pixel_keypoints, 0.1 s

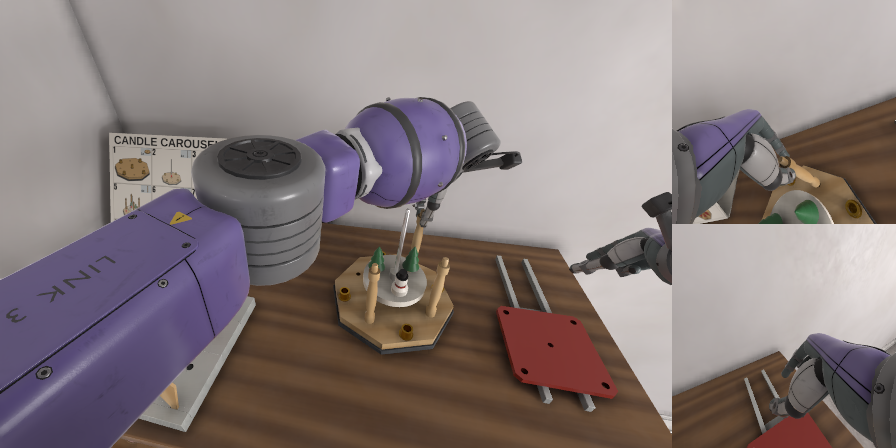R 413 61 494, -31 36 88, 84 -32 43, 22, tips 15 21 125, 15 73 126, 6 43 74, -10 40 66. L 169 -17 595, 0 81 59, 11 58 -80, 6, tips 15 -30 124, 16 -59 125, 7 -45 63, -10 -43 56. Base. Head 9 36. Camera 1314, 0 -81 -59

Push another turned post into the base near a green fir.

R845519501t500500500i500500500m500500500r500500500 L594404506585493510582483501t502490498i501510497m500500500r500500500 B500500500
